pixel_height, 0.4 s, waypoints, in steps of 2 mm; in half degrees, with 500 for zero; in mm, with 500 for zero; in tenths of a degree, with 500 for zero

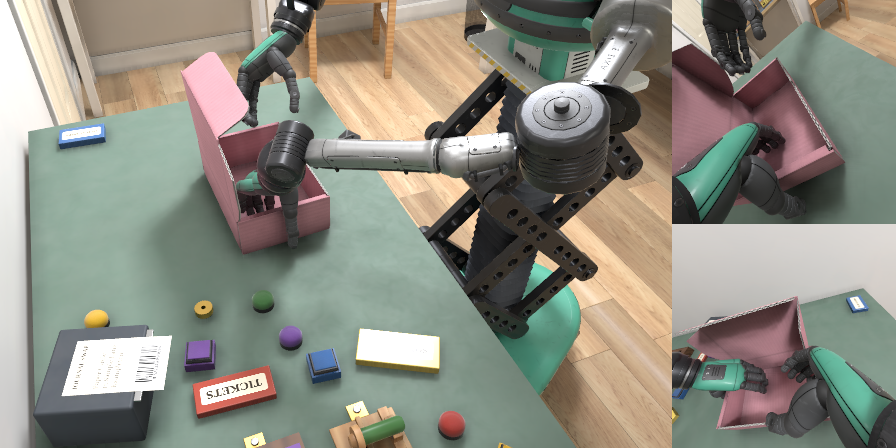R -108 543 867, 24 64 -73, -96 24 -11, 61, tips 15 9 124, 21 87 126, 4 84 125, -13 85 121, -27 87 109. L -93 661 720, 3 100 -7, 49 -8 -87, 85, tips 15 3 124, 21 -97 125, 4 -97 125, -13 -97 122, -27 -97 106. Base. Camera 1482, 0 68 74, 100 0 0

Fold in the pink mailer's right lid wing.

R272111468501498501499t500501500i500498500m500500500r500500500l500499500 L281230402496501495507t500499500i500500500m499486501r500500500l500500500 B500500500
